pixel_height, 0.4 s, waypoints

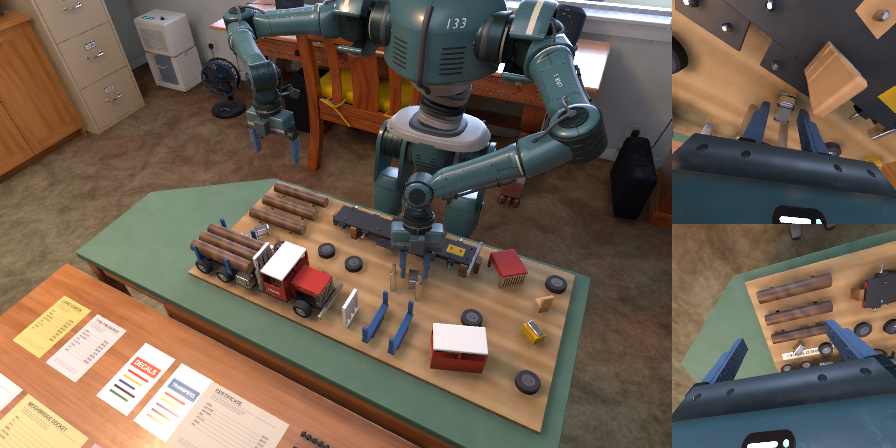R -196 657 960, 0 100 0, 87 0 -49, 110. L 130 800 657, -3 97 -26, 99 0 -12, 39. Base. Camera 845, -4 69 72, 100 6 0

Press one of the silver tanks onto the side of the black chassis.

R276151188 L413274037500500500500
